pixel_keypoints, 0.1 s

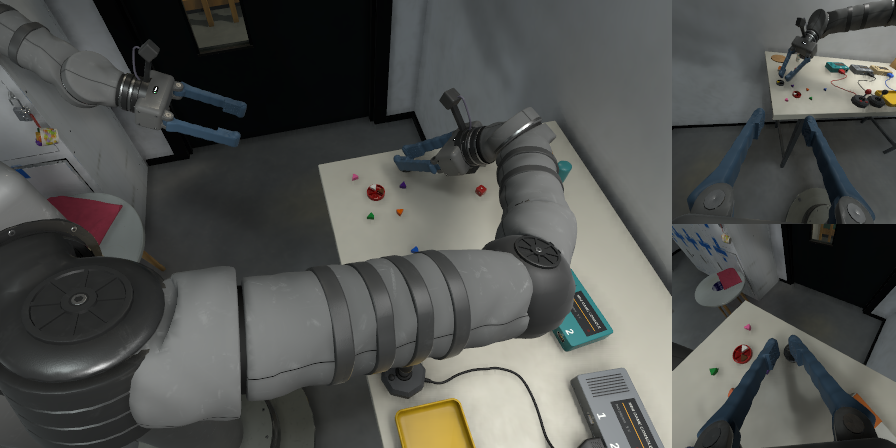R 140 -132 894, -57 -1 82, 60 -69 41, 16. L -188 -186 829, 93 23 28, -4 84 -54, 60. Camera 727, -5 -54 -84

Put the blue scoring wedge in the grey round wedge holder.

R625414443568437443576417445
